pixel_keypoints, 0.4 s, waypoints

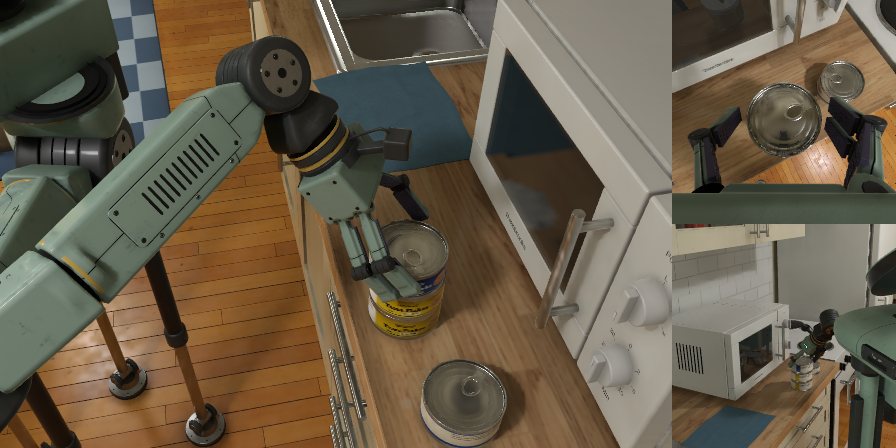R 80 29 745, 60 66 45, -26 69 -67, 104. Camera 664, 0 -70 -72

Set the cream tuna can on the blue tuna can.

R495393455574454463554580458
